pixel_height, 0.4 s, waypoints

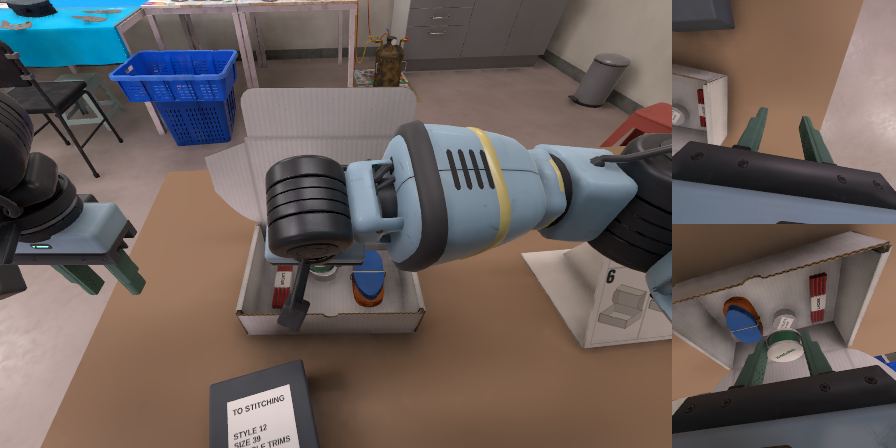R -24 366 271, 0 91 42, -100 0 0, 44. L -282 332 207, 0 100 1, -100 0 0, 43. Base. Head 0 47. Camera 493, 0 73 68, 100 0 0

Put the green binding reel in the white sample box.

R322274080486500500491 L113283161 B500500500 E500500
